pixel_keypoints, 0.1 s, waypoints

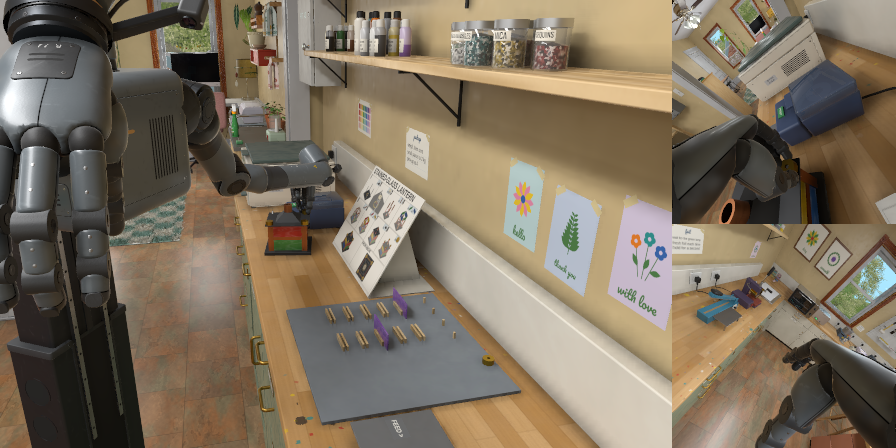R -160 16 357, -1 94 33, 19 32 -93, 96, tips 17 -13 122, 29 106 123, 6 107 125, -18 107 121. L -103 -51 1821, 0 94 33, 45 29 -84, 14, tips 20 -31 123, 25 -63 125, 6 -59 124, -14 -42 56. Base. Camera 660, 0 -95 -32

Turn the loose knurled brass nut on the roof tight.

R231250503276491502237586502t500500500 L468424501470477503469474498t498474490i499516494m500511494r500500500 B500500500
